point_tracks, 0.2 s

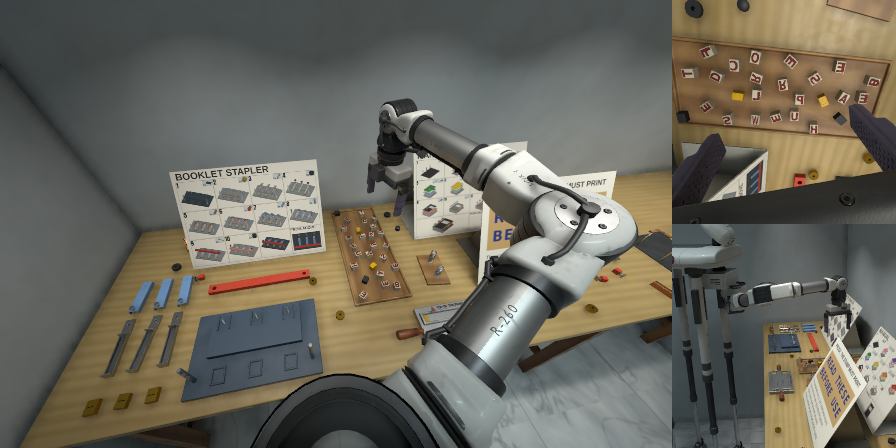R 133 -69 662, 0 73 68, 49 59 -64, 110. Base. Camera 1419, 0 -73 -69
0: (389.1, 159.5, 0.581)
1: (368.9, 187.1, 0.704)
2: (397.7, 211.6, 0.621)
base: (0.000, 0.000, 0.000)

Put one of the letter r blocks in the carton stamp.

0: (391.2, 161.6, 0.597)
1: (373.4, 187.3, 0.723)
2: (397.6, 212.8, 0.636)
